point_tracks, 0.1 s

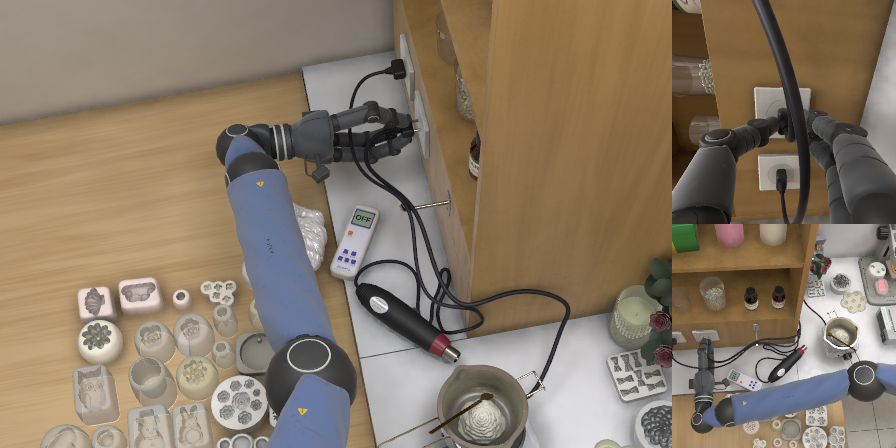R 102 -160 1851, 99 -14 10, -2 48 88, 12, tips 0 -17 176, 15 17 178, -15 18 178. Camera 1677, -6 -49 -87
0: (325.0, 135.6, 1.840)
1: (397.2, 120.6, 1.837)
2: (396.0, 131.3, 1.866)
3: (0.000, -0.017, 0.176)
4: (0.015, 0.017, 0.178)
5: (-0.015, 0.018, 0.178)

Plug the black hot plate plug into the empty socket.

0: (331.3, 134.8, 1.841)
1: (403.3, 122.1, 1.843)
2: (402.5, 128.8, 1.861)
3: (0.000, 0.012, 0.161)
4: (0.015, -0.006, 0.167)
5: (-0.015, -0.006, 0.167)
